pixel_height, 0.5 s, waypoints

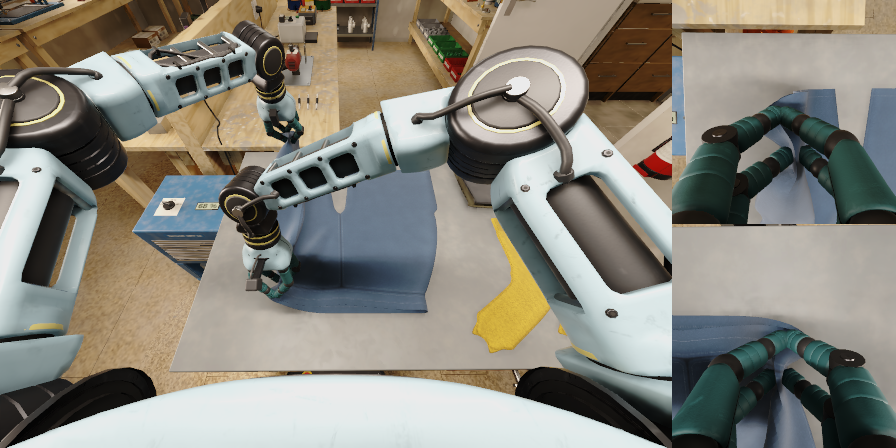R -122 457 164, 1 97 -26, -100 0 -1, 0, tips 19 -3 132, 19 7 133, -19 4 131, -19 -13 130. L -135 356 544, 0 94 34, 100 0 1, 0, tips 19 2 131, 19 -7 133, -19 2 128, -19 19 130. Base. Head 0 55. Camera 662, 0 82 57, 100 0 0

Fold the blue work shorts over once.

R277283205500500500500t500517491i500473485m500481489r500519492 L286132308t500471479i500544463m500531473r500463478 B500500500
